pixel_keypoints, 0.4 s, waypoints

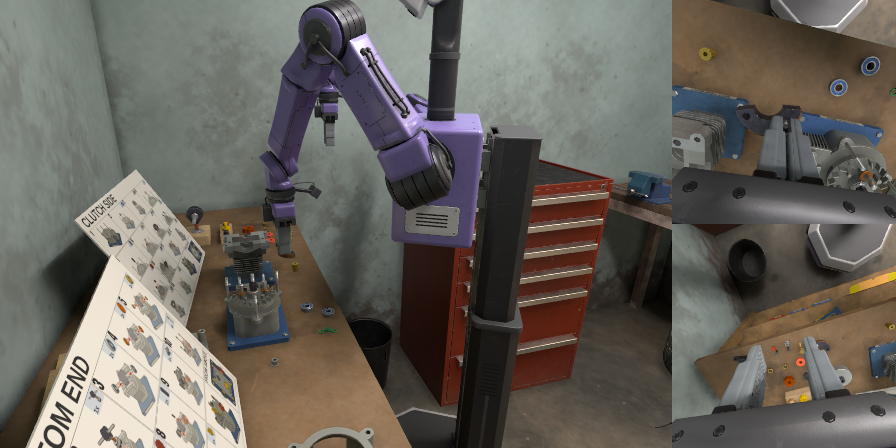R -22 -274 1384, 1 94 34, 12 34 -93, 42. L -127 59 1025, 2 94 35, 29 33 -90, 6. Base. Camera 534, -1 -94 -34

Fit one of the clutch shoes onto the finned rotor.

R492319500 L434453452435528456439524450 B500500500
